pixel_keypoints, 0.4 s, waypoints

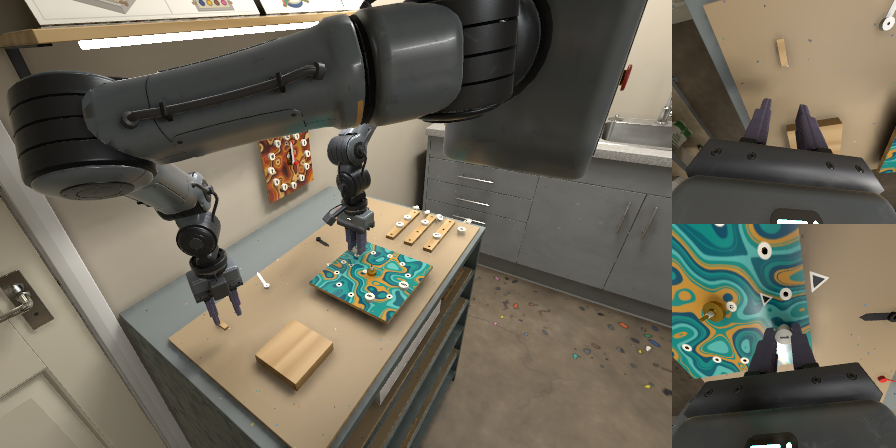R 59 67 960, 7 85 52, -76 -29 58, 23. L -240 194 731, 7 85 52, 85 -32 42, 36. Base. Camera 633, -7 -85 -52

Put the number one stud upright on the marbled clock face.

R518480501523536508517532494 L376567500 B500500500
